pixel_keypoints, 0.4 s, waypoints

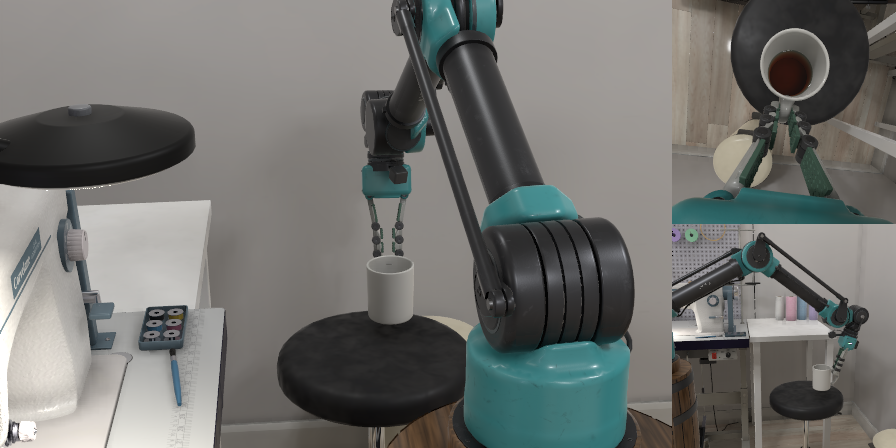R 90 60 1824, 3 100 3, -100 2 0, 13. Camera 1374, -2 -94 -35

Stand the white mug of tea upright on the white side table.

R548435498556539497544539497
